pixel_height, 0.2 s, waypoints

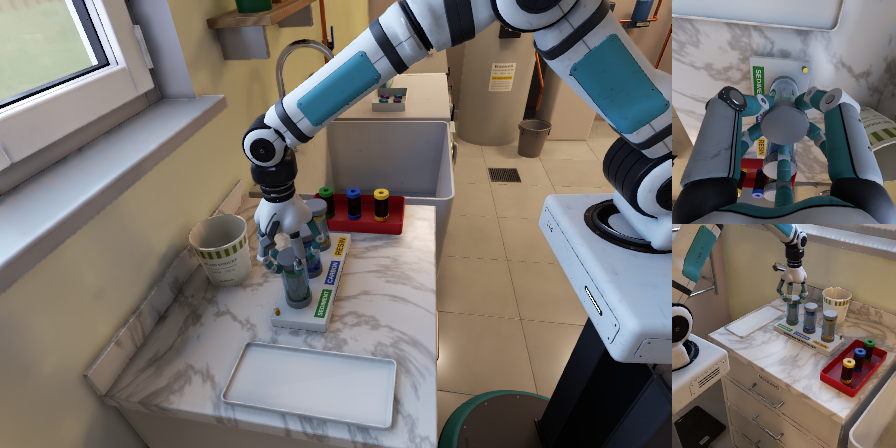R -129 496 576, 0 100 0, -49 0 87, 50, tips 0 -33 146, 32 -10 146, 19 27 146, -19 26 146, -31 -10 146. Base. Camera 650, -5 59 81, 100 8 0

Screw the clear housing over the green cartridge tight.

R290257156500552499486t500534480i457512471m473463469r526464469l542513470 B501500500
